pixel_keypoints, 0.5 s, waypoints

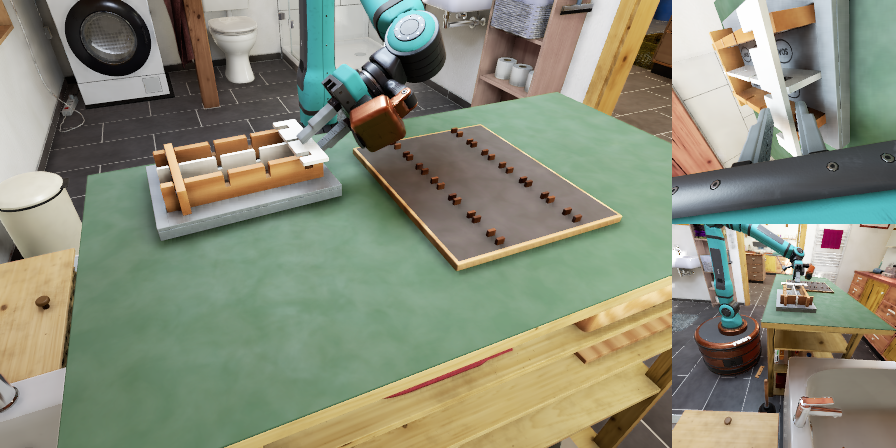R -40 -133 689, -75 66 9, 52 50 69, 26. Base. Camera 1253, 0 -79 -62

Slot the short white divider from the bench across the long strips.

R530302500468366504481388497
